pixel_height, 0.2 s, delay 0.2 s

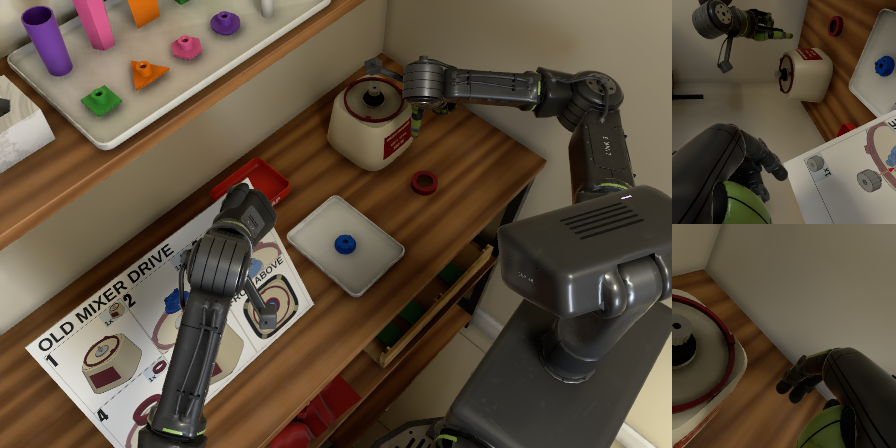R 190 987 903, -2 100 1, 48 0 88, 63, tips 15 8 125, 24 86 126, 6 86 126, -10 41 63, -22 39 58. L -145 839 551, -50 73 48, -69 0 -72, 31, tips 15 -15 124, 15 -78 125, 6 -44 74, -10 -40 66, -21 -39 60. Base. Camera 1144, 1 84 55, 100 -1 0

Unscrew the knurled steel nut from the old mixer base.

R396089188499540500499t500500500i500501500m500500500r500499502l500500502 L231222304500500500501t500499500i500500500m500500500r500500500l500500500 B500500500
